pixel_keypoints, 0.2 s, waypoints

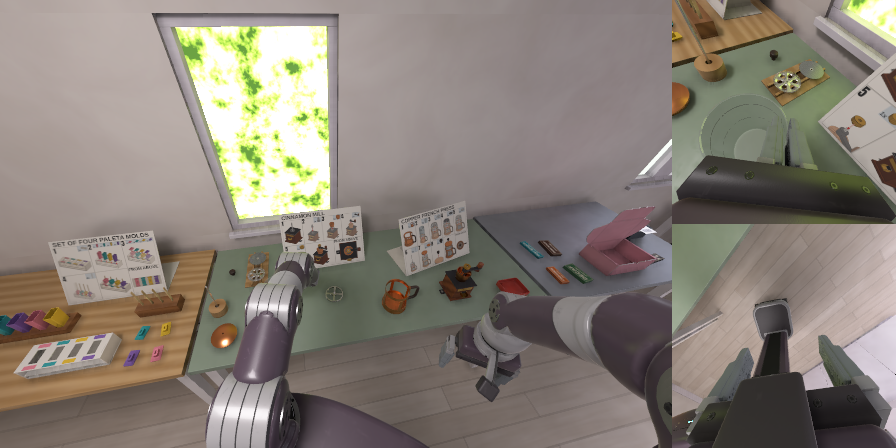R 288 315 525, 0 76 65, 93 24 -28, 94. L -240 237 1053, -64 19 74, 56 -54 63, 10. Base. Camera 1866, 0 -76 -65

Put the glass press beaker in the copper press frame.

R653678500603698500659730500 L459578499446577495443581503
